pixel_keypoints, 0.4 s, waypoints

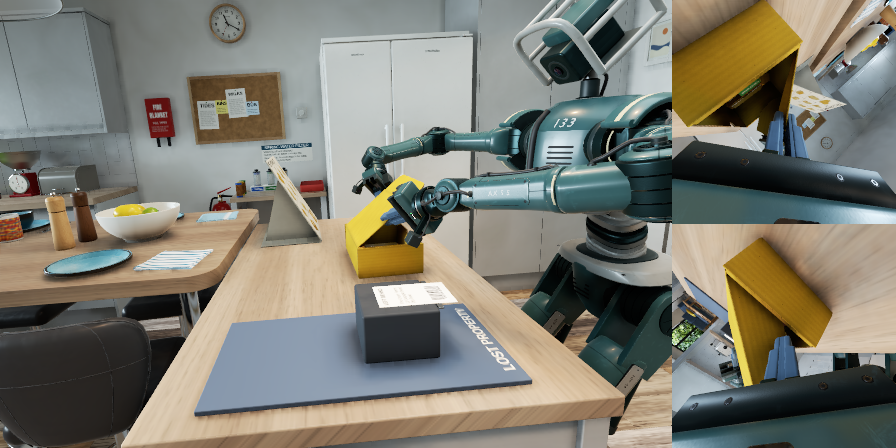R 134 -39 1094, 8 82 -56, 55 44 71, 0. L 120 -12 875, -48 19 86, -66 -72 -20, 5. Base. Camera 328, -6 -97 -23

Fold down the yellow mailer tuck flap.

R541389499544434508546439510 L585473501548488502553495501 B500500500
